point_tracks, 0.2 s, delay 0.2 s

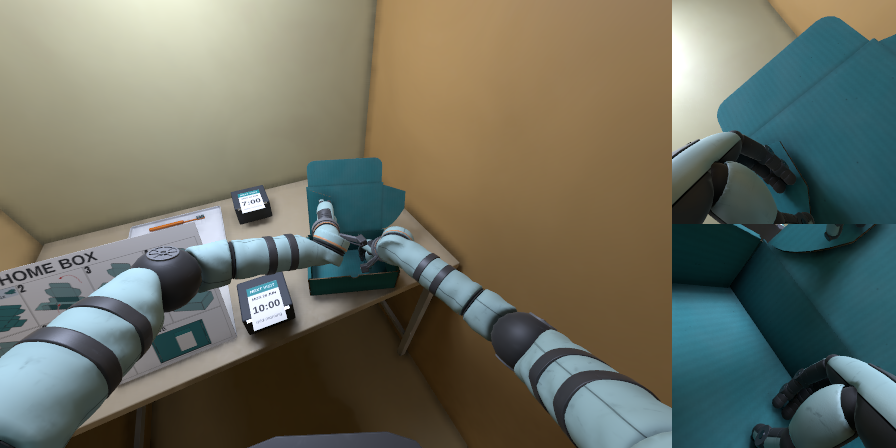R 93 118 786, -1 72 69, -35 -65 68, 21, tips 19 24 104, 18 58 105, 4 57 105. L -20 -20 731, 3 15 99, 23 96 -15, 28, tips 13 -18 104, 18 -58 105, 3 -60 105. Base. Head -2 40. Camera 1441, 0 -73 -69
0: (369.3, 234.6, 0.703)
1: (368.3, 266.9, 0.772)
2: (362.5, 256.7, 0.800)
3: (0.019, 0.024, 0.104)
4: (0.018, 0.058, 0.105)
5: (0.004, 0.057, 0.105)
10: (324.8, 207.0, 0.612)
11: (329.8, 224.1, 0.727)
12: (326.0, 207.9, 0.734)
13: (0.013, -0.018, 0.104)
14: (0.018, -0.058, 0.105)
15: (0.003, -0.060, 0.105)
base: (0.000, 0.000, 0.000)
head: (-0.034, 0.695)

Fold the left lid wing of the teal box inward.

0: (368.9, 237.8, 0.711)
1: (368.4, 269.8, 0.779)
2: (362.4, 259.3, 0.808)
3: (0.015, 0.021, 0.105)
4: (0.017, 0.057, 0.105)
5: (0.004, 0.058, 0.105)
10: (302.7, 208.6, 0.573)
11: (318.2, 234.9, 0.674)
12: (314.1, 217.7, 0.694)
13: (0.012, -0.018, 0.104)
14: (0.018, -0.062, 0.106)
15: (0.004, -0.061, 0.105)
